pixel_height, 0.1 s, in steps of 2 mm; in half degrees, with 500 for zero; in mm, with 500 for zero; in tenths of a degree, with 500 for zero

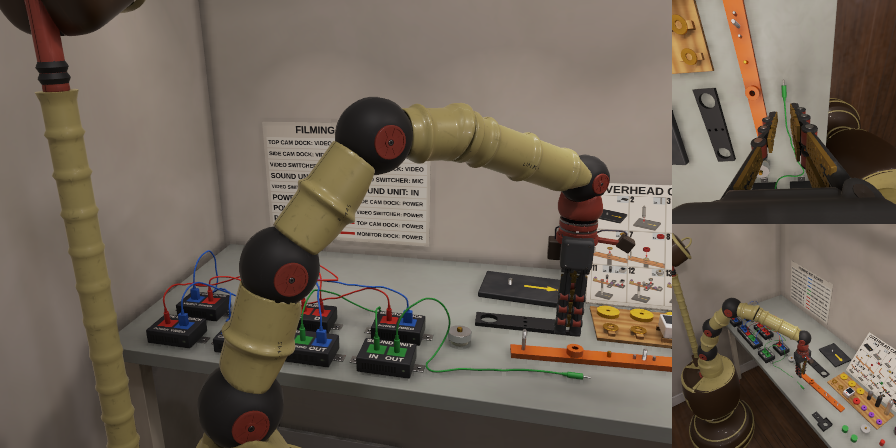R 416 546 965, 0 100 1, -31 1 -95, 21. Base. Camera 1489, -1 33 94, 100 4 0

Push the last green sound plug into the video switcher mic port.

R567323468
